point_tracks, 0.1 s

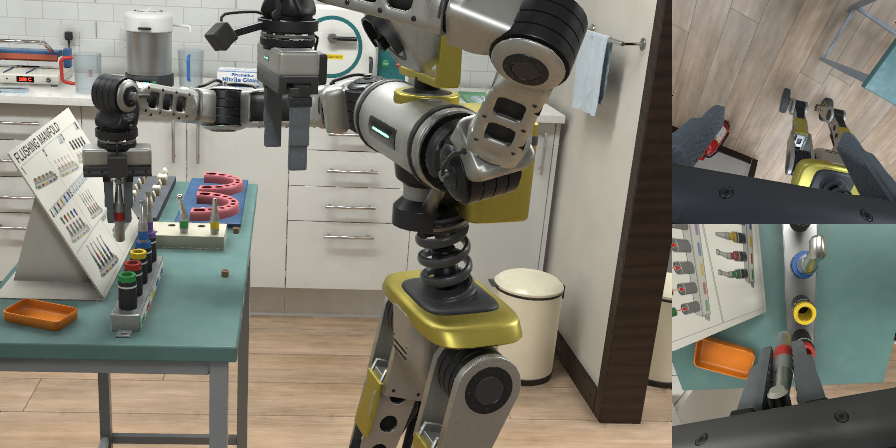R -372 -16 1510, -4 95 31, 97 -3 23, 17. L -62 -91 1051, -5 95 30, -30 -30 91, 110. Base. Camera 626, 5 -95 -30
0: (116.1, 145.5, 1.473)
1: (107.1, 214.1, 1.505)
2: (129.5, 213.5, 1.514)
10: (286.4, 45.1, 1.014)
11: (270.8, 135.1, 1.110)
12: (297.5, 159.7, 0.992)
base: (0.000, 0.000, 0.000)

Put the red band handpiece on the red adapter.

0: (126.4, 153.1, 1.446)
1: (122.5, 222.5, 1.482)
2: (134.8, 222.7, 1.483)
10: (286.5, 45.0, 1.014)
11: (270.9, 135.1, 1.110)
12: (297.6, 159.7, 0.992)
